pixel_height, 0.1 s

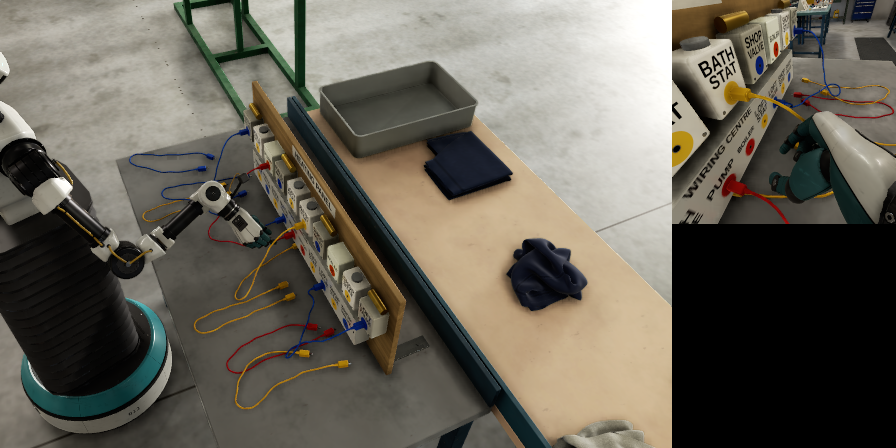R -143 1383 1259, 58 76 28, 43 0 -90, 16, tips 14 25 124, 15 68 125, 6 44 74, -10 40 65, -21 39 59. Base. Camera 1506, 3 72 69, 100 -4 0

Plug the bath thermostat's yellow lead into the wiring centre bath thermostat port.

R271247069500498500501t499499500i500500500m500500500r500500500l500500500 B500500500
